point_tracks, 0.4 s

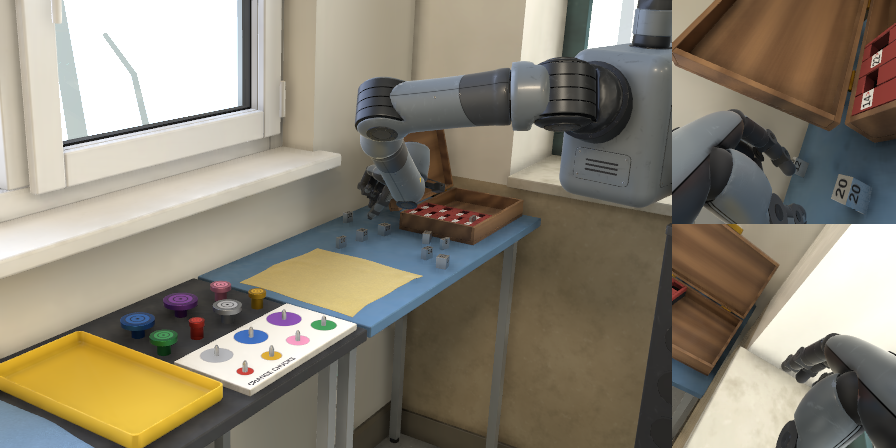R 633 -262 2067, -3 95 30, -74 -22 63, 96, tips 17 -13 122, 29 106 123, 6 107 125, -18 107 121. L 79 -39 1967, -40 76 50, 13 59 -79, 16, tips 17 -24 124, 25 -69 125, 6 -44 75, -13 -40 66. Base. Camera 618, 3 -95 -30
0: (605.7, 63.0, 2.031)
1: (622.6, 117.2, 2.030)
2: (577.2, 110.2, 2.103)
3: (0.017, -0.013, 0.122)
4: (0.029, 0.106, 0.123)
5: (0.006, 0.107, 0.125)
6: (-0.018, 0.107, 0.121)
10: (392.9, 164.0, 1.906)
11: (371.2, 210.6, 1.953)
12: (368.6, 201.6, 1.981)
13: (0.017, -0.024, 0.124)
14: (0.025, -0.069, 0.125)
15: (0.006, -0.044, 0.075)
16: (-0.013, -0.040, 0.066)
base: (0.000, 0.000, 0.000)

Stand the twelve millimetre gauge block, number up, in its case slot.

10: (385.2, 168.6, 1.911)
11: (357.6, 211.1, 1.961)
12: (360.0, 201.9, 1.993)
13: (0.017, -0.022, 0.124)
14: (0.025, -0.070, 0.125)
15: (0.006, -0.044, 0.074)
